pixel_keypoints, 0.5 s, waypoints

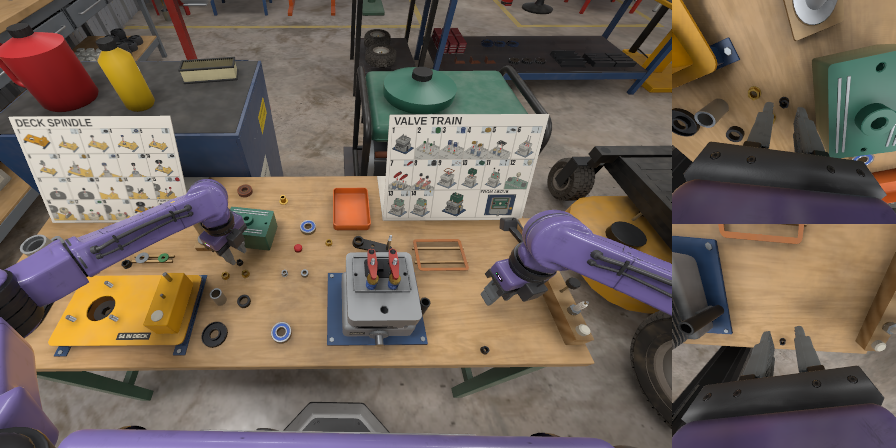R 336 148 618, 0 60 80, 97 -21 16, 31. L -263 77 769, 0 60 80, 50 -69 52, 31. Base. Camera 715, 0 -60 -80

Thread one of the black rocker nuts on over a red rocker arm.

R688563500 L389515540408542535396564535 B500500500
